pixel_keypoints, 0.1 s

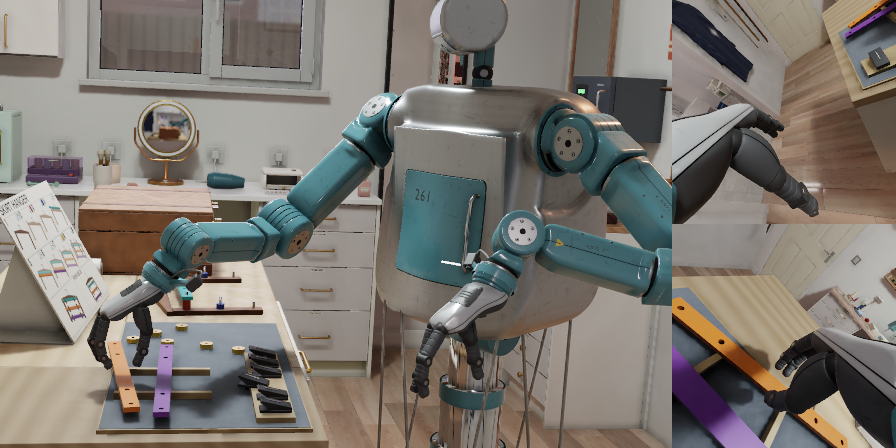R -358 227 1553, -6 99 15, -95 -1 -31, 32, tips 15 23 124, 24 70 125, 7 70 125. L 159 216 1297, -5 99 15, 78 -6 63, 96, tips 15 12 123, 21 -106 124, 4 -106 125. Base. Camera 530, 5 -99 -15

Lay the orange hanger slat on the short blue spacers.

R288608502304710502269713501t500499500i499500500m499499500 L618604500
